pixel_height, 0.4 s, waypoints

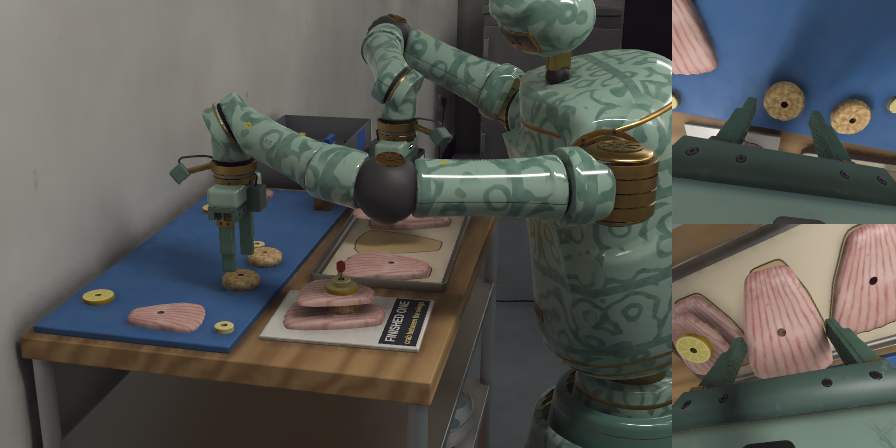R 98 526 1642, 0 100 0, -34 0 -94, 98. L -159 537 1436, 0 100 0, 27 0 96, 66. Base. Camera 601, 0 32 95, 100 1 0

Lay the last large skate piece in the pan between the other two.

R397214056500493500496 L237254063 B500500500
